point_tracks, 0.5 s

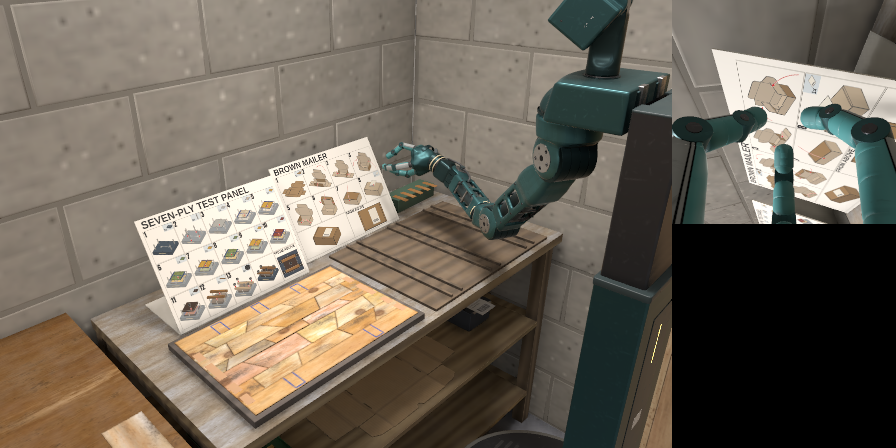R 176 -196 1899, -83 5 55, -4 99 -15, 35, tips 0 -26 152, 22 13 152, -22 13 152. Base. Camera 867, -3 -90 -44
0: (422.5, 159.1, 1.833)
1: (389.2, 154.9, 1.903)
2: (388.7, 171.1, 1.895)
3: (0.000, -0.026, 0.152)
4: (0.022, 0.013, 0.152)
5: (-0.022, 0.013, 0.152)
base: (0.000, 0.000, 0.000)

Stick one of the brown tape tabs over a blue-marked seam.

0: (434.5, 170.5, 1.875)
1: (405.7, 173.3, 1.967)
2: (411.4, 188.3, 1.967)
4: (0.023, 0.013, 0.152)
5: (-0.022, 0.012, 0.152)
